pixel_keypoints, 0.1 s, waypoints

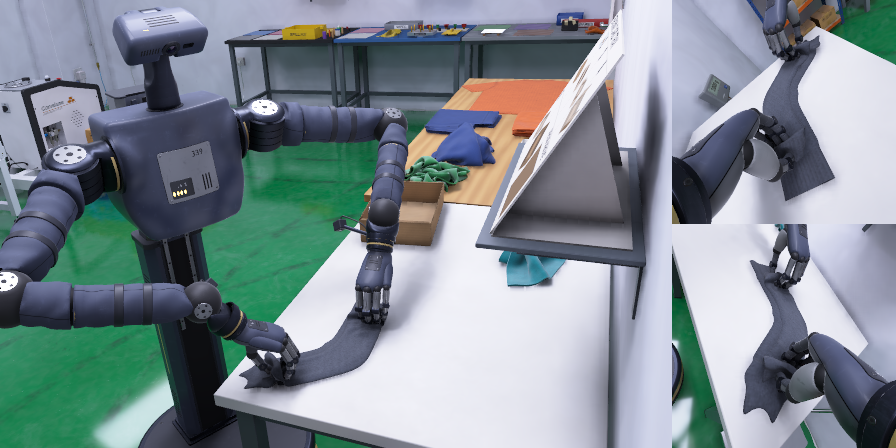R -126 288 1196, 10 90 43, 96 -20 21, 9, tips 17 42 120, 21 64 124, 4 69 124, -12 69 122, -28 71 109. L 73 197 1352, 7 91 40, 32 -40 86, 22, tips 16 -35 122, 21 -70 124, 4 -73 124, -12 -72 121, -28 -73 110. Base. Camera 1575, -8 -90 -42

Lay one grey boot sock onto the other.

R424641499424719498442712500t499490503i500500500m500500500r500495500l500495500 L530557504535618506529636502t499507502i500500500m500501500r500503500l500503500 B500500500
